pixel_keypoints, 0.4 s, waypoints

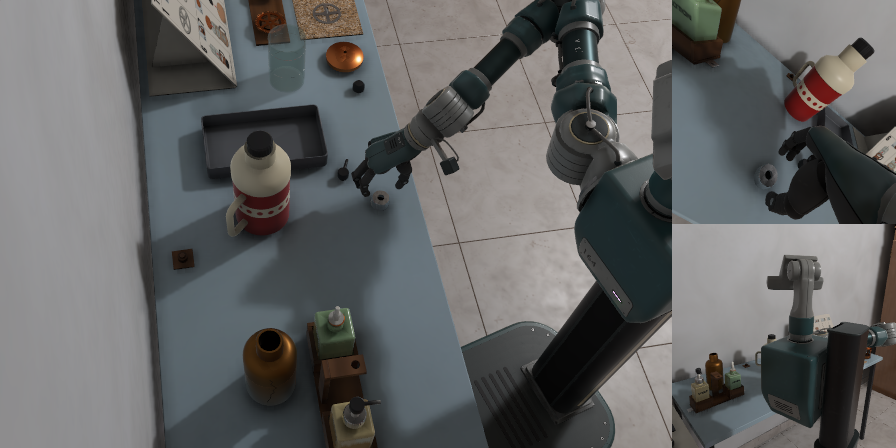R 93 -76 1576, -6 52 85, -98 13 -15, 53, tips 15 13 125, 24 81 125, 6 81 125, -10 40 66, -21 39 60. Base. Camera 1357, 6 -52 -85

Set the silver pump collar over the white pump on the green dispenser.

R550407520561455519526461519i500500500m500500500r500500500l500500500 B500500500
